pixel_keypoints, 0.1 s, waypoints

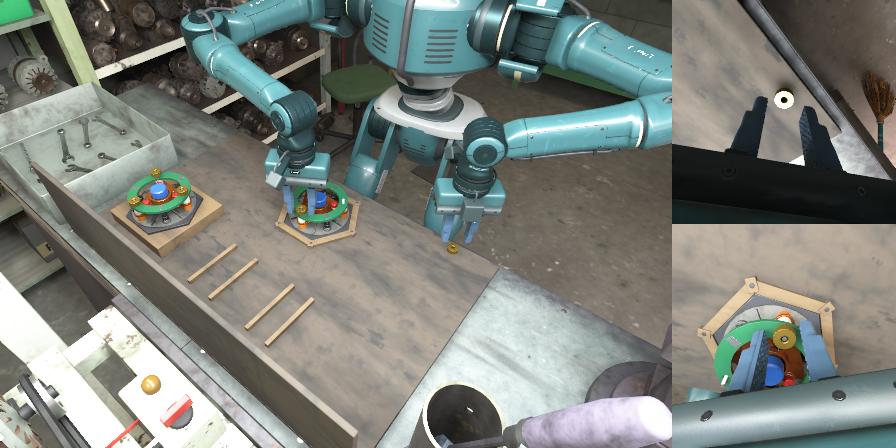R -69 -33 838, 0 70 71, -99 -10 10, 31. L 230 21 807, 0 71 71, 100 2 -2, 33. Base. Camera 650, 0 -70 -71

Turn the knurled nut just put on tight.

R461400501469472504460474496 L633442500633515499605514500 B500500500
